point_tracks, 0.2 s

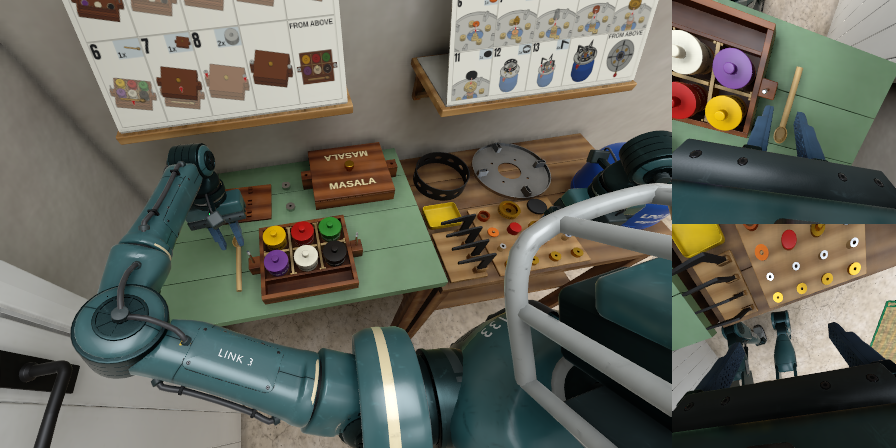R 462 19 606, 3 54 84, 100 -6 1, 110. L -236 40 674, 10 72 69, -97 23 -10, 28. Base. Camera 686, -3 -54 -84
0: (606.6, 195.6, 0.505)
1: (531.3, 234.5, 0.605)
2: (595.0, 230.3, 0.606)
10: (210.0, 199.4, 0.592)
11: (219.7, 243.2, 0.672)
12: (241.2, 238.2, 0.677)
base: (0.000, 0.000, 0.000)

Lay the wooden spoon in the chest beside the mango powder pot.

0: (606.4, 195.6, 0.505)
1: (531.2, 234.5, 0.605)
2: (594.9, 230.3, 0.606)
10: (212.9, 210.7, 0.627)
11: (221.0, 251.1, 0.706)
12: (241.5, 247.0, 0.710)
